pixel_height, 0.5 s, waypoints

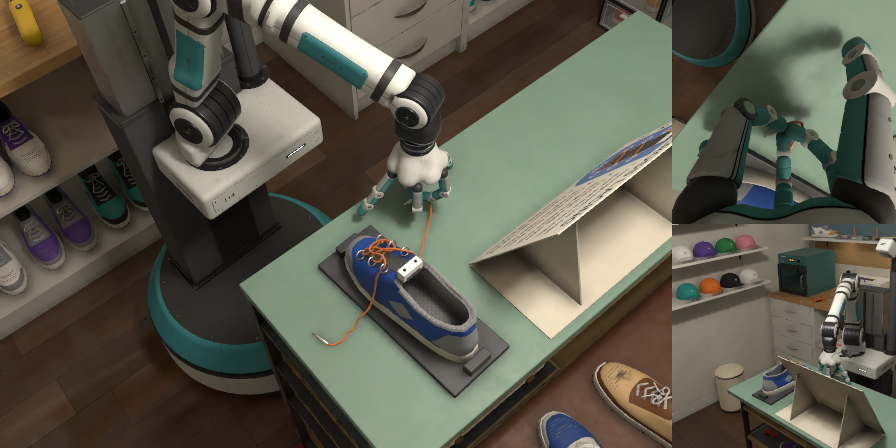R 62 1084 823, 1 100 -1, 53 -1 -85, 2, tips 0 -9 133, 93 -30 143, 6 6 133, -6 8 135, -102 -33 139. Base. Camera 1114, -7 81 58, 100 8 0

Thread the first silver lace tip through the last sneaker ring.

R419175103479534473498t500505497i500500500m497497497r504495496l499500500 B500500500
